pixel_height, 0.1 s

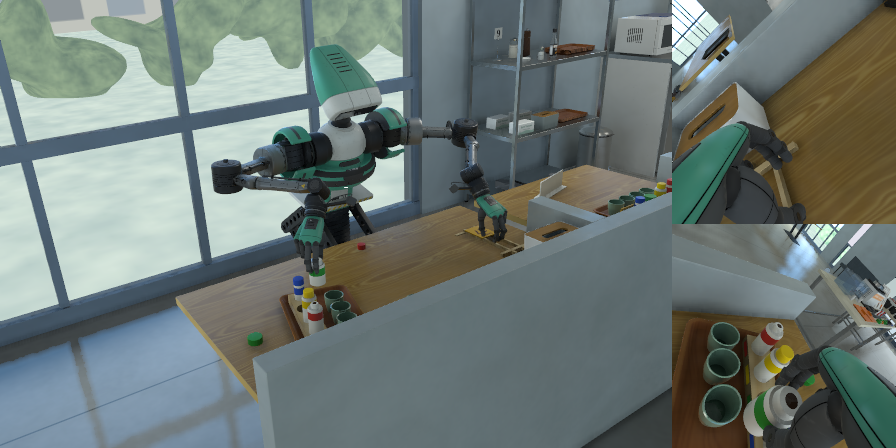R -98 771 1525, -2 100 -8, -26 -8 -96, 40, tips 15 19 124, 24 74 125, 6 73 125, -10 43 56, -22 42 51. L 476 863 1867, 2 100 -2, -53 3 84, 46, tips 15 -16 124, 24 -77 125, 7 -77 125, -10 -40 66, -22 -39 60. Base. Camera 913, -2 39 92, 100 6 0

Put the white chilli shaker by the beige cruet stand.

R309268145500519500485t502514497i499493499m500492498r500500500l501499501 L489235050500500500501t500499500i500500500m500500500l500500500 B500500500
